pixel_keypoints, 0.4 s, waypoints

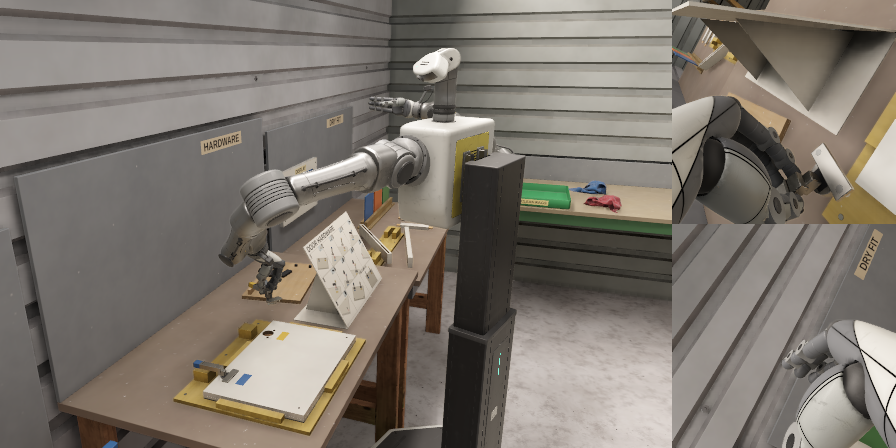R 161 -479 2086, -97 -3 -25, -23 -26 94, 104, tips 9 -10 133, 25 112 135, 7 113 135, -11 113 131. L -211 195 1603, -26 89 38, -60 16 -79, 10, tips 16 -37 134, 25 -63 136, 7 -64 135, -11 -47 60. Base. Camera 809, 0 -95 -31

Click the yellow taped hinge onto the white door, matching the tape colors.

R568321500545318500535315500 L428572460422628462425623459t502479492i498511496m499510495r500500500 B500500500
